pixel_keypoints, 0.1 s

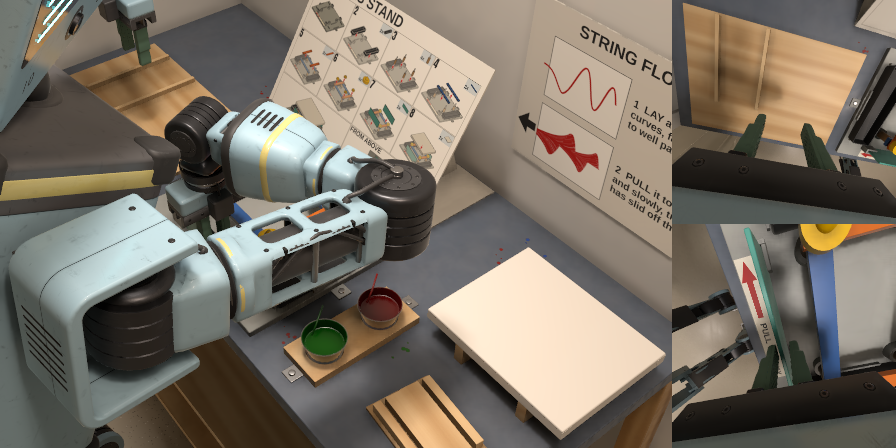R -183 22 1325, 1 72 70, 80 -43 43, 17. L -347 -302 1517, 1 72 70, 61 55 -57, 50. Base. Camera 995, -1 -72 -69

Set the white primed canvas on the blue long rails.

R369421493 L288149500310253500291227500 B500500500
